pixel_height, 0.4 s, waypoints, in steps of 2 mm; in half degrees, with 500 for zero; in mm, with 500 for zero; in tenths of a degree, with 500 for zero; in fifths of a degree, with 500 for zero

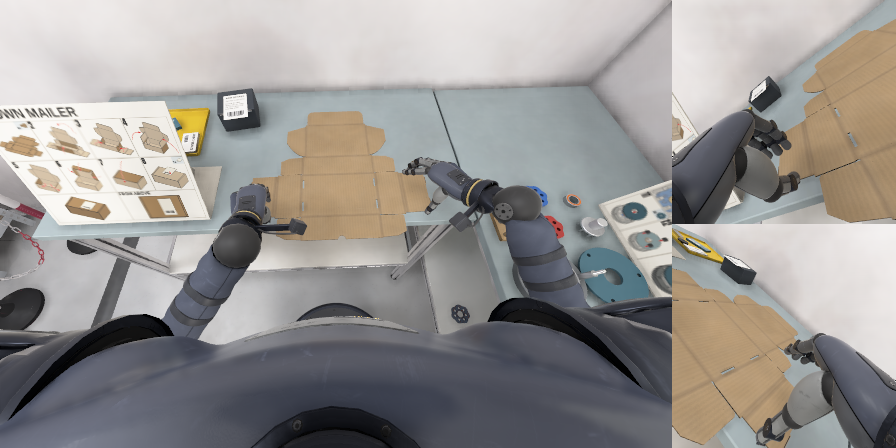R 212 506 341, -26 93 26, -44 -35 82, 96, tips 15 -12 123, 21 106 124, 4 106 125, -13 107 122, -28 104 102. L -177 519 296, -5 95 30, 17 31 -94, 31, tips 15 -24 124, 21 -70 126, 4 -70 126, -12 -70 122, -27 -72 109. Base. Head -2 64. Camera 1448, 0 90 44, 100 0 0

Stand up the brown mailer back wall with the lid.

R416175468468497530500t500500500i500500500m500500500r500500500l500500500 L264216466517552494501t500501501i500500500m500499500r500500500l500500500 B500500500
